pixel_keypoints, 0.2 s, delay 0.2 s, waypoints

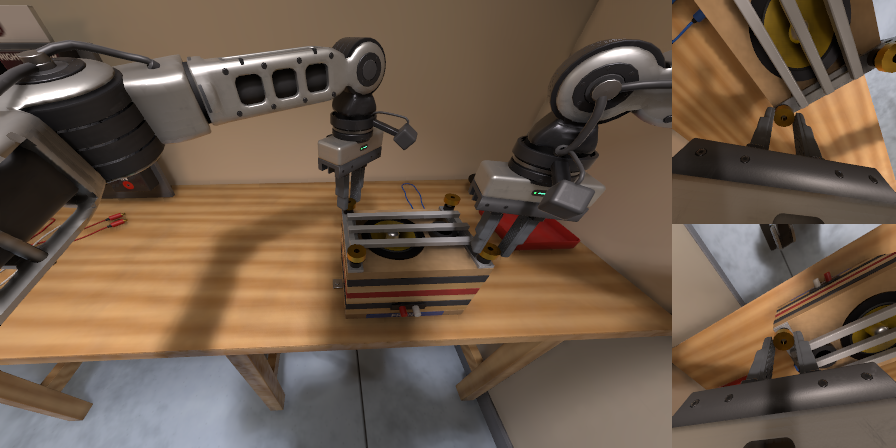R 235 32 337, 0 76 65, -98 -14 17, 28. L 25 -49 432, 0 76 65, -69 47 -56, 27. Base. Head 0 40. Camera 1302, 0 -77 -64

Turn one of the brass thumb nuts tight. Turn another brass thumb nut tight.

R701422496662534496647526498 L515366499508462522517459477 B500500500
